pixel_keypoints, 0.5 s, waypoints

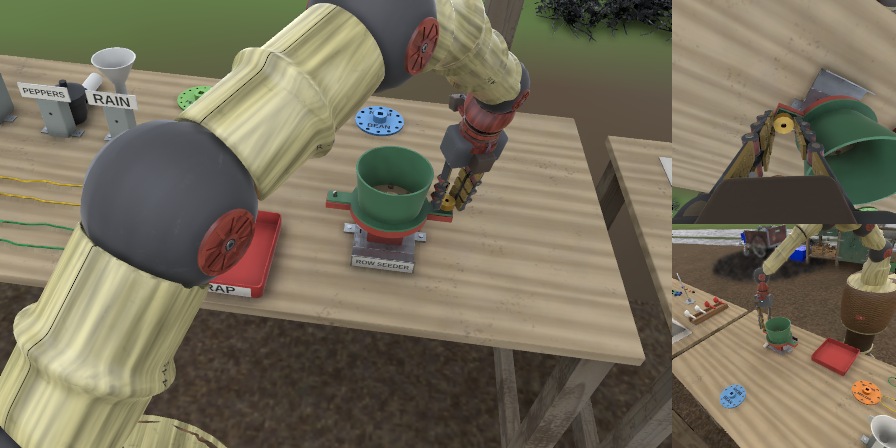R 208 -49 1070, -11 56 82, -95 20 -26, 31. Camera 829, 5 -71 -71

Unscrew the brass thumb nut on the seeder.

R629396500622457498599461502
